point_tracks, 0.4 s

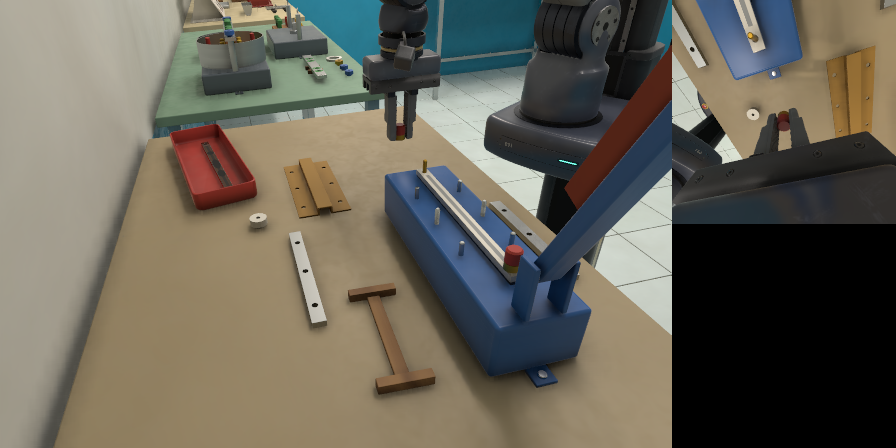R 105 -153 765, 5 84 54, -97 16 -16, 17. Base. Camera 399, -5 -84 -54
0: (400.4, 54.7, 0.700)
1: (409.4, 128.6, 0.767)
2: (387.9, 131.6, 0.762)
base: (0.000, 0.000, 0.000)

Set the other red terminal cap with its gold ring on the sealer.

0: (425.3, 52.7, 0.620)
1: (427.5, 136.1, 0.686)
2: (414.7, 137.9, 0.683)
